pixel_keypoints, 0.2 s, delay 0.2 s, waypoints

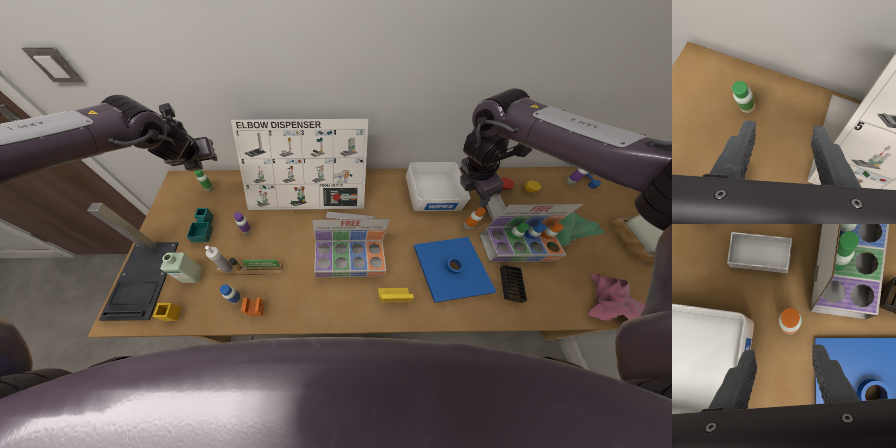R 407 -83 698, 40 41 82, 23 82 -52, 50. L -389 -191 712, -17 -8 98, 96 -23 15, 50. Base. Head 0 57. Camera 720, 0 -54 -84

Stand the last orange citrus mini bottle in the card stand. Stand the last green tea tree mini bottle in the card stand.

R644425531638448520648476521 L344395555372403546348411545 B500500500 E497501
